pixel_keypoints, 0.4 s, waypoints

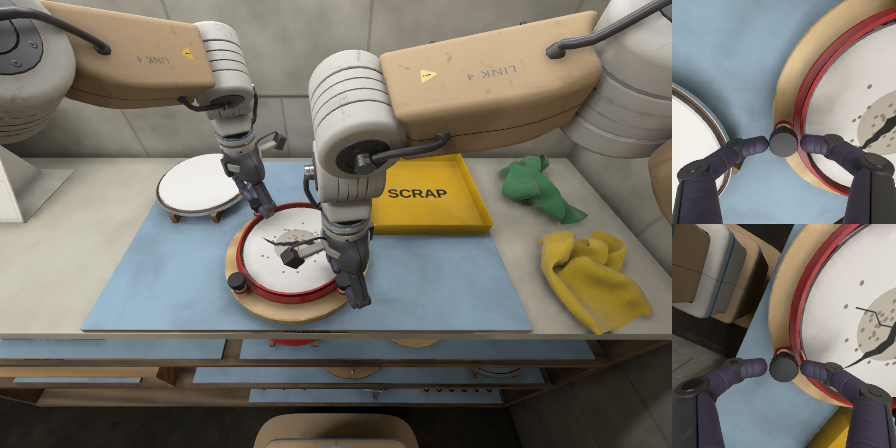R 12 97 472, 0 66 76, -42 -68 59, 31, tips 0 -24 130, 0 24 131. L -162 -34 589, 0 66 75, 68 55 -48, 30, tips 0 24 130, 0 -23 131. Base. Head 0 49. Camera 489, 0 -66 -75

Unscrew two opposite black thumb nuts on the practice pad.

R508520500512602507501572493t500506500i500494499 L407401500427481505416466496t500494500i500506499 B500500500 E501500
